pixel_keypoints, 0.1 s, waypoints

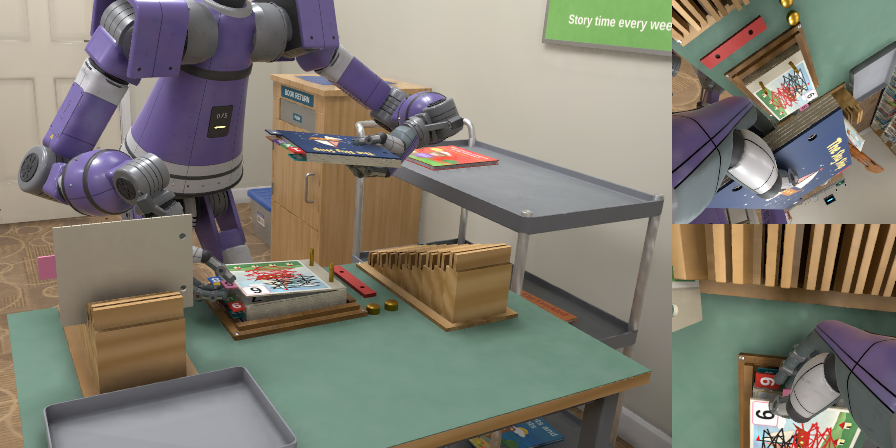R -190 103 1162, 90 43 9, -44 85 31, 16, tips 15 31 125, 21 62 126, 4 62 125, -13 64 122. L 38 -140 1295, -81 -15 -57, 29 -95 -16, 12, tips 16 -35 124, 21 -62 125, 5 -62 124, -12 -60 122. Base. Camera 538, 4 -95 -31

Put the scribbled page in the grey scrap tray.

R323548498393573508386596506t500500500i500500500m500500500r500499500 L567407500521381501518395499t499473488i499517494m500508497r500505498 B500500500
